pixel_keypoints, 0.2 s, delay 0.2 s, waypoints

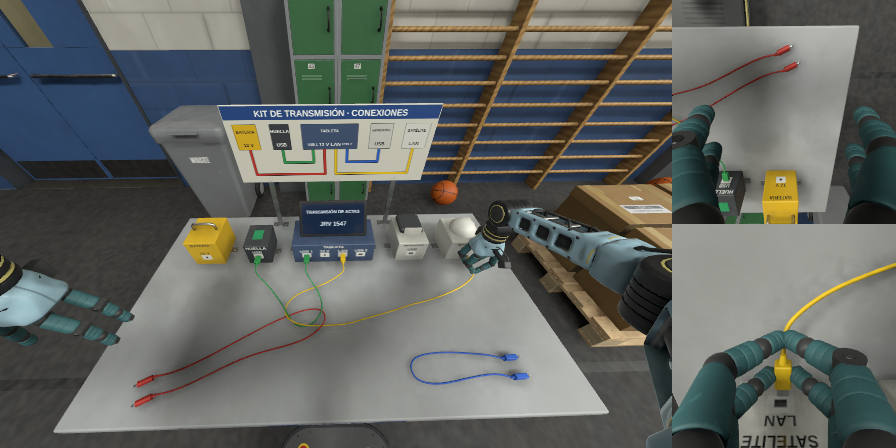R 430 131 707, 0 72 70, -100 2 -1, 0, tips 18 -4 130, 19 5 130, -19 12 131, -19 -14 131. L -431 172 374, 0 71 70, -100 0 -1, 112, tips 19 66 131, 19 -66 131, -19 -66 131, -19 66 131. Base. Camera 639, 0 -71 -70

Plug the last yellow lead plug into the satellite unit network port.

R652523503638559508629559507t500525484i500464472m500461471r500539472 L168600500203653501281652500t500500500i500500500r500500500 B500499500
